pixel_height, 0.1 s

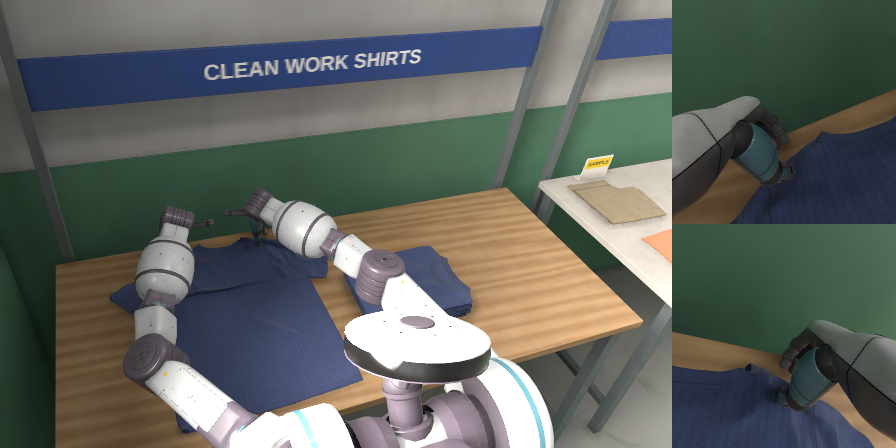R -165 1234 1468, 0 100 3, 3 -3 100, 35, tips 21 30 153, 30 85 154, 5 86 154. L -425 1228 1365, -4 100 6, 53 7 -85, 34, tips 22 -31 153, 30 -85 155, 6 -85 155. Base. Camera 1262, 5 62 78, 100 -8 0

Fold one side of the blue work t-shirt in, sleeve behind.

R258230046500500500499t500500500i500500500m500500500 L174244053t500500500i501500500m500500500 B500500500
